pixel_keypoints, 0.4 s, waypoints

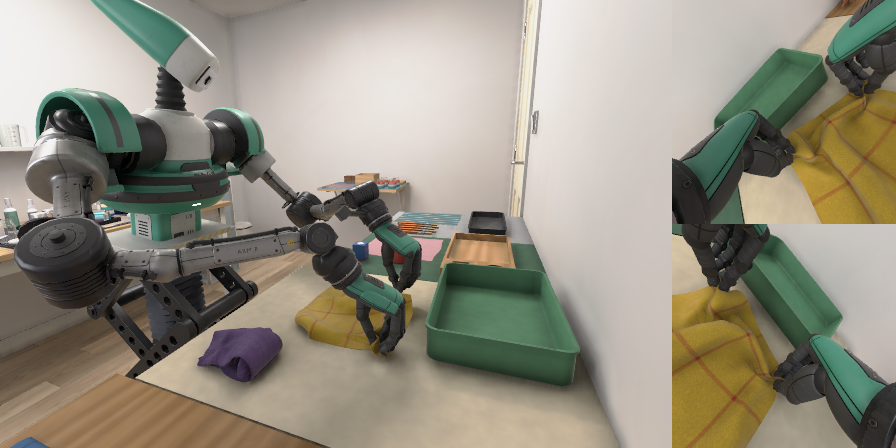R 81 205 600, 5 97 23, 100 -4 -2, 0, tips 15 34 125, 21 48 125, 4 48 125, -13 47 122, -28 49 109. L 141 135 745, 4 98 20, -79 -9 61, 0, tips 14 -38 124, 22 -49 125, 5 -49 125, -12 -47 122, -27 -49 109. Base. Camera 352, -4 -97 -22

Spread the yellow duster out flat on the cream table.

R541563506t504532485i498483491m501493496r500501500l500500500 L562506509557583511568585506t504468485i497519491m500507497r500500500l500500500 B500500500
